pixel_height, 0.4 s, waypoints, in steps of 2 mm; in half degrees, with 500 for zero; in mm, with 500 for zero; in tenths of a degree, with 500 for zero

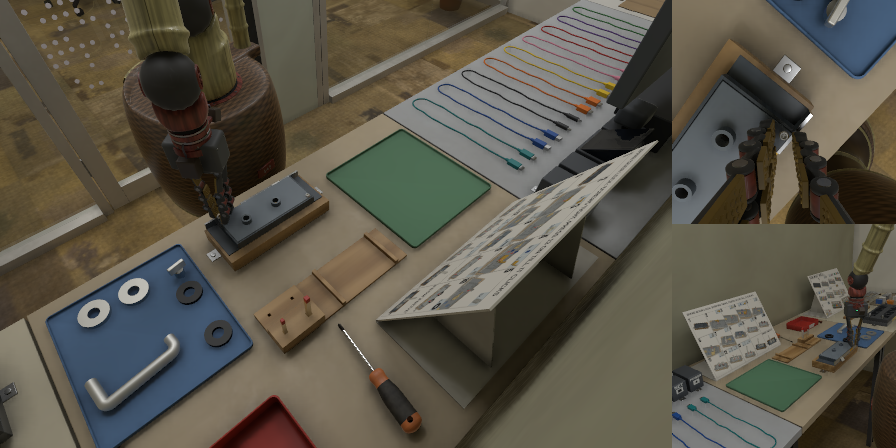R -237 590 522, 1 100 0, -99 1 14, 15. Base. Camera 1479, -1 77 63, 100 1 0

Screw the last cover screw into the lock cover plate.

R215209444499390501500 B500500500
